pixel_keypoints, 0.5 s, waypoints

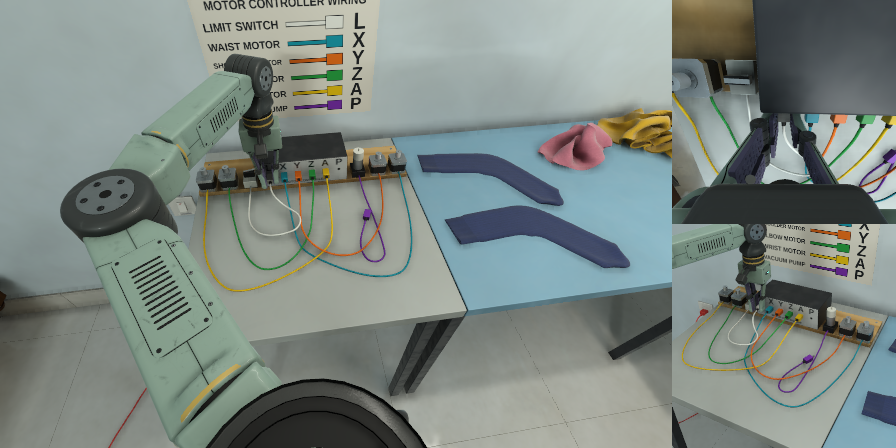R -162 -115 792, 0 66 75, 99 -12 11, 15. Camera 585, 0 -66 -75

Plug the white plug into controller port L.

R425366499423430498443427500
